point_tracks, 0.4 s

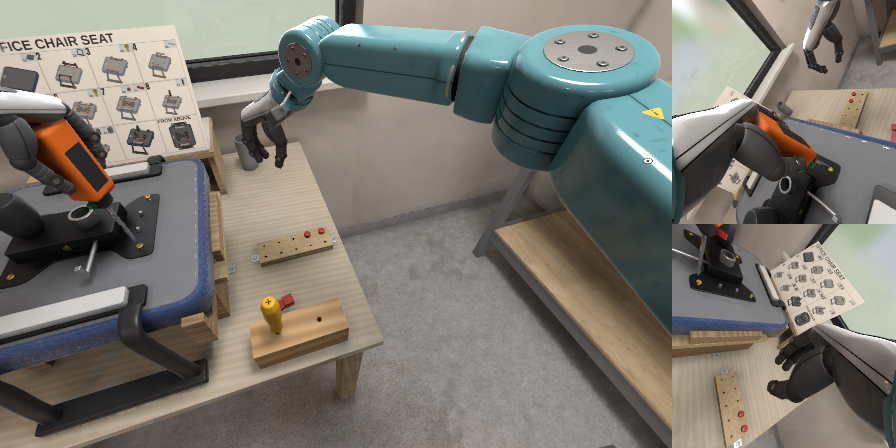R -125 -125 551, 0 67 75, -83 -41 37, 26, tips 15 26 124, 23 67 125, 6 67 125. L -352 -72 398, -1 64 77, -22 75 -63, 35, tips 21 -20 124, 24 -71 126, 6 -69 124. Base. Camera 645, 0 -67 -75
0: (256.0, 93.3, 0.461)
1: (278.0, 160.8, 0.542)
2: (259.7, 152.8, 0.559)
3: (0.015, 0.026, 0.124)
4: (0.023, 0.067, 0.125)
5: (0.006, 0.067, 0.125)
10: (-0.1, 81.0, 0.305)
11: (60.5, 183.7, 0.380)
12: (91.7, 157.9, 0.415)
13: (0.021, -0.020, 0.124)
14: (0.024, -0.071, 0.126)
15: (0.006, -0.069, 0.124)
base: (0.000, 0.000, 0.000)

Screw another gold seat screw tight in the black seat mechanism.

0: (256.1, 93.3, 0.461)
1: (278.2, 161.0, 0.542)
2: (259.7, 152.8, 0.559)
5: (0.006, 0.066, 0.125)
10: (11.6, 94.7, 0.318)
11: (71.7, 187.7, 0.397)
12: (93.1, 169.2, 0.422)
13: (0.024, -0.063, 0.106)
14: (0.021, -0.047, 0.118)
15: (0.005, -0.049, 0.116)
